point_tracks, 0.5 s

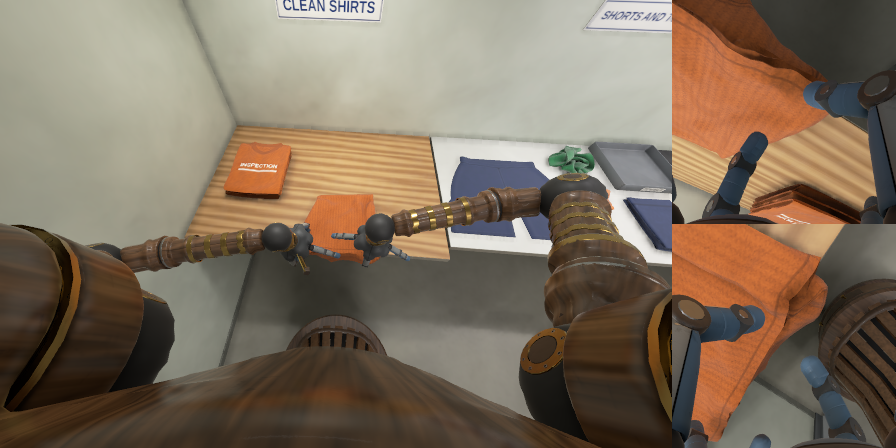R 131 93 881, 4 29 96, -31 92 -26, 55, tips 0 -37 179, 146 0 158, 0 37 179, -146 0 158. L -129 83 895, 12 16 98, -30 95 -12, 54, tips 0 37 179, 144 0 159, 0 -37 179, -146 0 158. Base. Head 5 60. Camera 1698, 0 -50 -87
0: (371.9, 240.1, 0.766)
1: (370.9, 237.8, 0.891)
2: (365.8, 255.7, 0.871)
3: (0.000, -0.037, 0.179)
4: (0.146, 0.000, 0.158)
5: (0.000, 0.037, 0.179)
6: (-0.146, 0.000, 0.158)
10: (293.7, 241.4, 0.778)
11: (299.7, 252.8, 0.891)
12: (305.6, 235.0, 0.900)
13: (0.000, 0.037, 0.179)
14: (0.144, 0.000, 0.159)
15: (0.000, -0.037, 0.179)
16: (-0.146, 0.000, 0.158)
base: (0.000, 0.000, 0.000)
head: (0.086, 1.047)

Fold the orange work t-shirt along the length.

0: (370.7, 241.9, 0.803)
1: (370.3, 240.1, 0.927)
2: (365.4, 257.3, 0.907)
4: (0.145, 0.000, 0.158)
10: (293.9, 247.3, 0.818)
11: (300.6, 255.3, 0.935)
12: (305.7, 238.1, 0.938)
13: (0.000, 0.038, 0.179)
14: (0.147, 0.000, 0.157)
16: (-0.146, 0.000, 0.157)
